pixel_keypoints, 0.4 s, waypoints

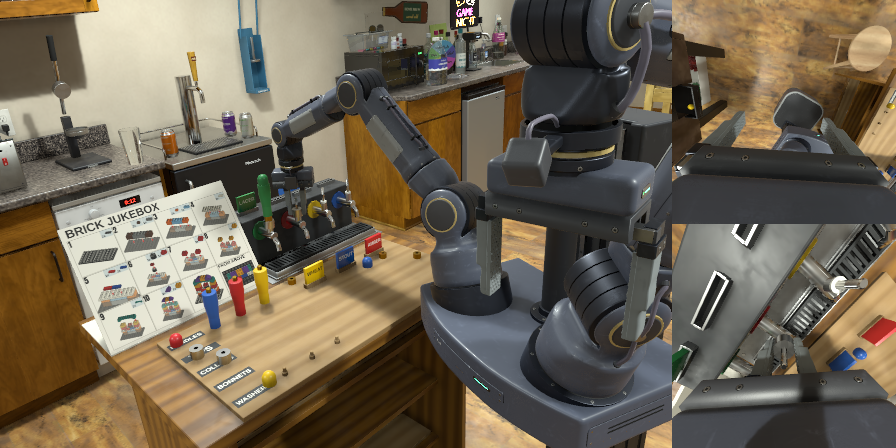R -110 -40 1523, 8 92 38, 99 -5 -11, 27. L 186 63 454, 9 92 38, -72 -20 66, 110. Base. Camera 674, -8 -92 -38

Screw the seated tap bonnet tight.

R456417499451478502471478497 L728406500648579500801647500 B500500500
